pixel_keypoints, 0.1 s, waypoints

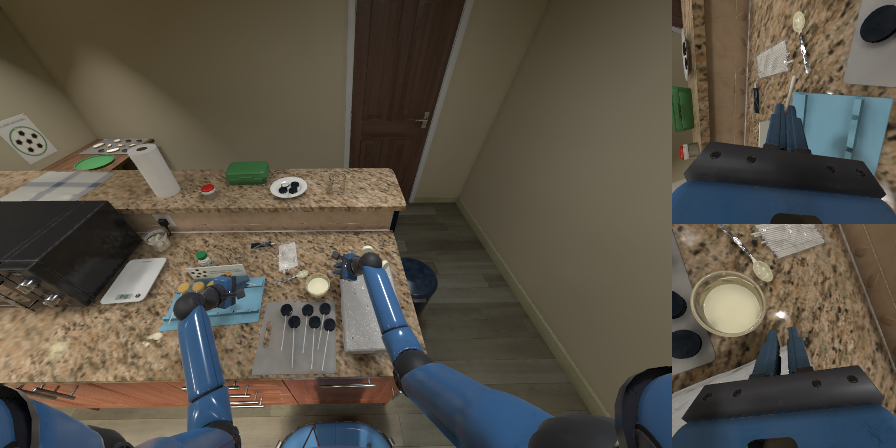R 4 187 922, -49 26 83, 17 -91 38, 15. L -336 214 820, 26 -4 97, -5 100 6, 3. Base. Camera 1776, 0 -72 -69

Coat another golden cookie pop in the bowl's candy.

R516562510496572499499560503 L386602502412590500411577499 B500499500
